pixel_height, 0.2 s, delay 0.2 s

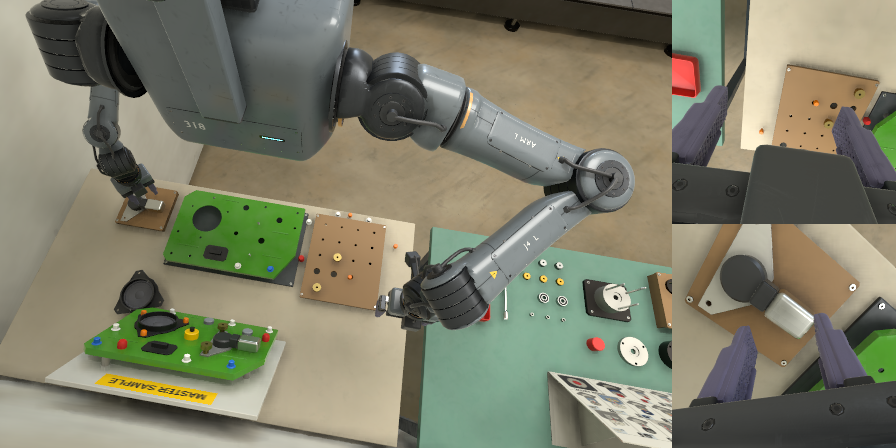R -543 1032 538, -11 99 7, 79 4 62, 51. L 190 815 141, 0 100 0, -99 0 17, 94. Base. Camera 1135, 5 92 40, 100 -5 0

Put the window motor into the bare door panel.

R143194099502465500500 L401313320 B500500500
